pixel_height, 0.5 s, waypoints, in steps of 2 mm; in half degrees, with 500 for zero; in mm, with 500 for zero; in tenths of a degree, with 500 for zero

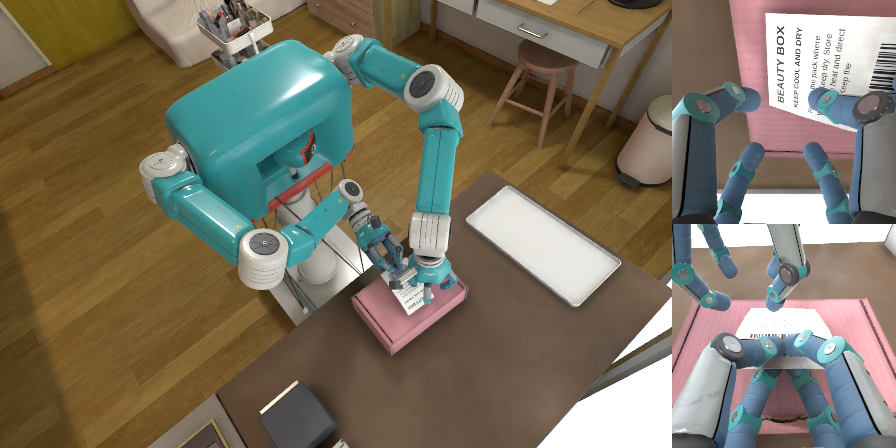R 19 856 434, 51 35 -79, -73 66 -19, 1, tips 0 -8 121, 8 0 123, 0 7 123, -6 0 123. L 88 849 387, 3 100 -3, -98 4 19, 49, tips 0 32 123, 31 0 123, 0 -31 123, -31 0 123. Base. Camera 1739, -12 82 55, 99 14 0

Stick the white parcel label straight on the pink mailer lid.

R395273428500500500499t499504497i492496496m500489494r512500493 L416295429500500500501t500500500i500500500m500500500r500500500 B500500500
